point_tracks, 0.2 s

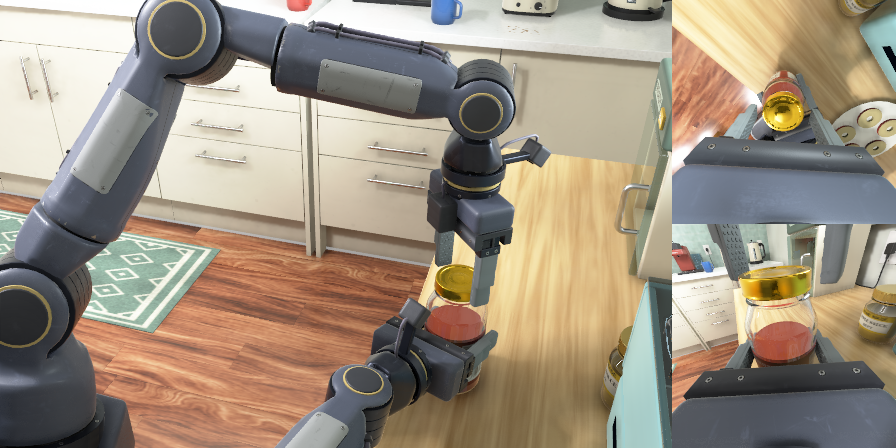R 158 132 892, 61 -27 74, 78 33 -53, 75. L 150 61 835, 0 85 53, 36 49 -79, 76. Camera 665, -1 -85 -53
0: (408.2, 365.3, 0.803)
1: (426.8, 311.3, 0.918)
2: (491.9, 341.4, 0.867)
10: (469.9, 186.1, 0.772)
11: (481.1, 296.8, 0.797)
12: (441.0, 252.9, 0.873)

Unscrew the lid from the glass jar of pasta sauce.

0: (407.8, 365.2, 0.804)
1: (431.2, 313.5, 0.914)
2: (485.9, 338.7, 0.872)
10: (468.6, 189.8, 0.775)
11: (479.3, 299.2, 0.801)
12: (440.6, 256.3, 0.875)
